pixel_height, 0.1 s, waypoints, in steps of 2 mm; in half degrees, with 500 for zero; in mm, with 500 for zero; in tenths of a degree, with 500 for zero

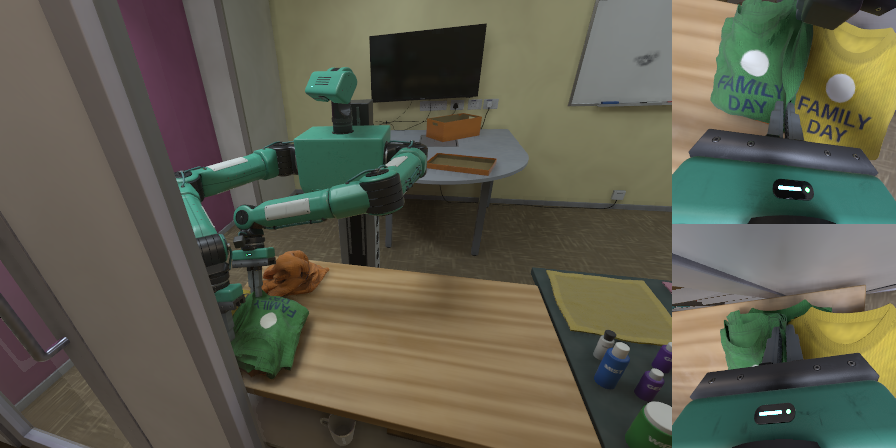R -302 573 534, 10 94 -34, -96 18 22, 8. L -262 566 675, 3 86 -52, -97 15 20, 4. Base. Camera 1458, -3 48 88, 100 7 0

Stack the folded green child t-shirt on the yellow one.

R227334443500500500500 L256292446501501500496 B500487500
